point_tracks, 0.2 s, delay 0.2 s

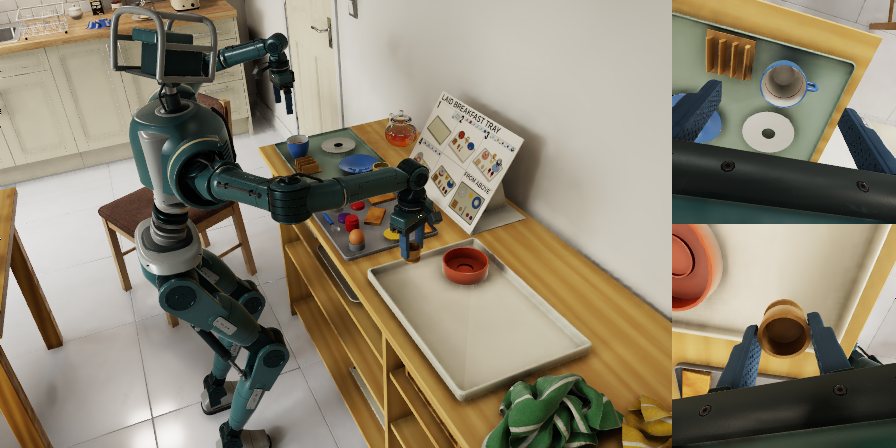R 188 60 1466, 7 83 55, -70 44 -56, 44. L -179 -408 2037, 7 84 54, -39 -48 79, 110. Base. Camera 976, -6 -84 -55
0: (411.1, 206.2, 1.400)
1: (419.2, 241.4, 1.484)
2: (403.0, 253.3, 1.448)
10: (278.7, 69.7, 1.972)
11: (276.7, 98.0, 2.088)
12: (289.1, 110.2, 1.986)
base: (0.000, 0.000, 0.000)

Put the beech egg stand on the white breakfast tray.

0: (424.7, 233.8, 1.326)
1: (433.1, 270.2, 1.407)
2: (415.7, 281.6, 1.377)
10: (278.6, 69.8, 1.972)
11: (276.7, 98.0, 2.088)
12: (289.0, 110.2, 1.986)
